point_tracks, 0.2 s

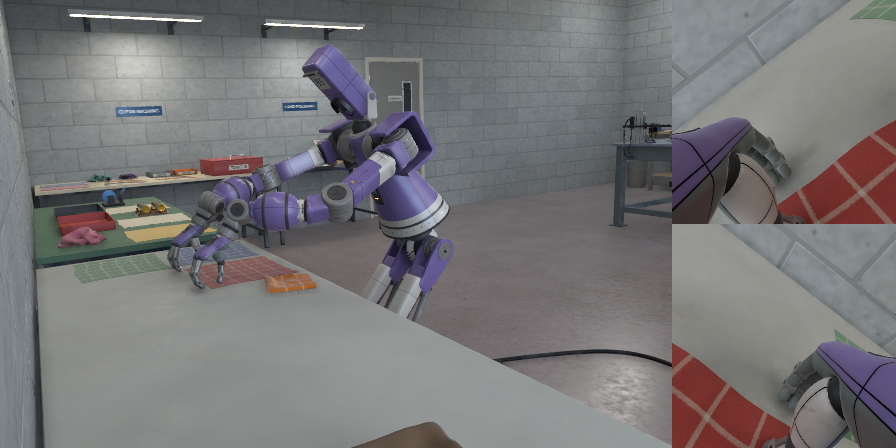R -488 138 1806, 5 98 18, -86 13 -50, 41, tips 14 19 125, 21 75 125, 4 75 126, -13 76 122. L -373 168 1614, 5 98 18, 86 -13 50, 42, tips 15 -18 124, 21 -75 126, 4 -75 125, -13 -76 122. Base. Camera 1257, -5 -98 -18
0: (183.1, 229.3, 1.785)
1: (195.9, 263.4, 1.822)
2: (177.4, 266.6, 1.791)
3: (0.014, 0.019, 0.125)
4: (0.021, 0.075, 0.125)
5: (0.004, 0.075, 0.126)
6: (-0.013, 0.076, 0.122)
10: (204.8, 240.2, 1.593)
11: (218.5, 278.2, 1.630)
12: (198.0, 282.0, 1.599)
13: (0.015, -0.018, 0.124)
14: (0.021, -0.075, 0.126)
15: (0.004, -0.075, 0.125)
16: (-0.013, -0.076, 0.122)
base: (0.000, 0.000, 0.000)

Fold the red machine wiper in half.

0: (183.2, 229.9, 1.785)
1: (195.9, 264.0, 1.822)
2: (177.5, 267.2, 1.792)
3: (0.015, 0.019, 0.125)
4: (0.021, 0.074, 0.125)
6: (-0.013, 0.075, 0.122)
10: (204.9, 240.9, 1.593)
11: (218.6, 278.8, 1.630)
12: (198.1, 282.6, 1.599)
14: (0.021, -0.076, 0.126)
